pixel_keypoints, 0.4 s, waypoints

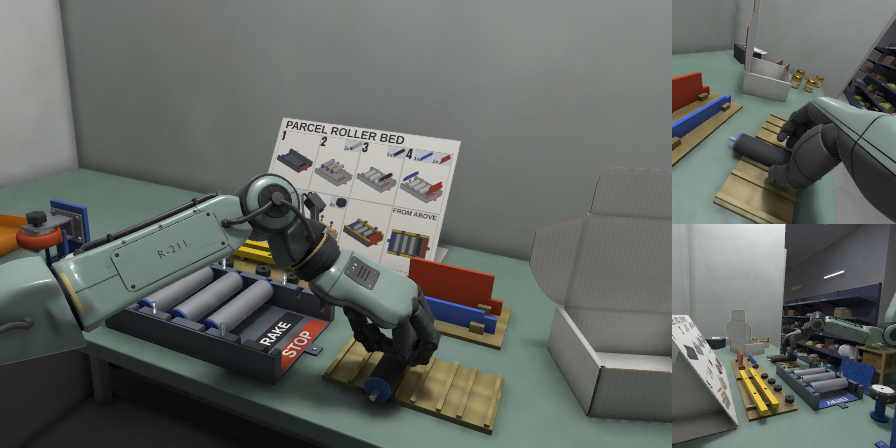R 77 164 730, 19 81 55, 91 7 -41, 42, tips 20 26 149, 30 87 150, 8 86 150, -13 48 80. Camera 1283, 6 -93 -35

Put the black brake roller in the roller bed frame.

R546599518535689517581701515t500500500i500499500m500500500r500500500
